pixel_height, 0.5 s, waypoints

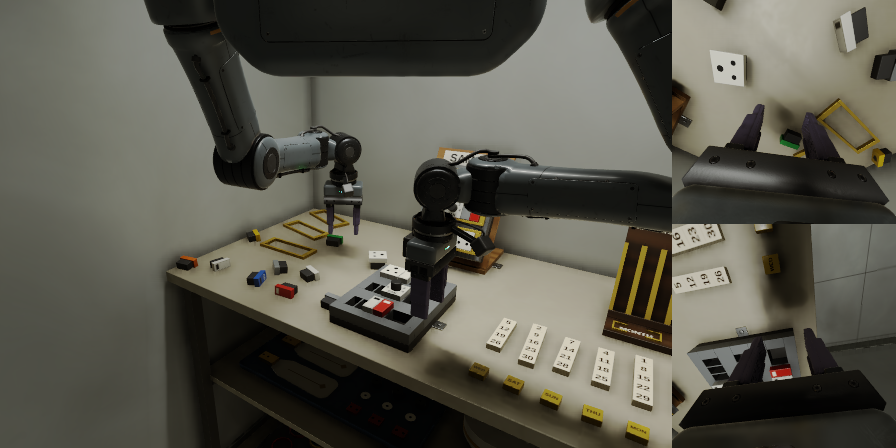R 155 393 663, 0 100 0, -58 0 -81, 55. L 17 414 1068, 0 100 3, -100 0 9, 54. Base. Camera 500, 0 35 94, 100 1 0

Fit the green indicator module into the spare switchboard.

R427301107500500500500 L331227056501530500500 B500500500
